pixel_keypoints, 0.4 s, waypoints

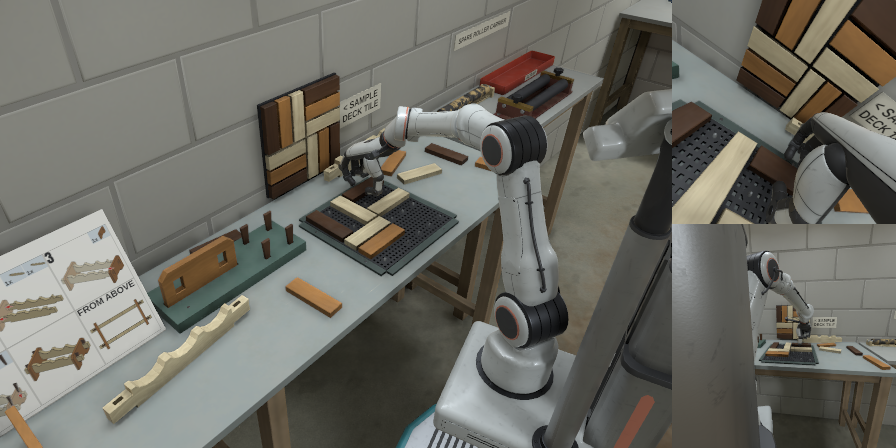R 72 -104 1635, -3 80 60, -71 -44 55, 26, tips 23 32 155, 24 97 157, 9 63 92, -14 60 80, -31 59 73. Base. Camera 1787, -1 -79 -61

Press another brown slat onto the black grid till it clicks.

R526391499529447501520440497t501509500i501493500m500498513r500498513l501496512 B500500500
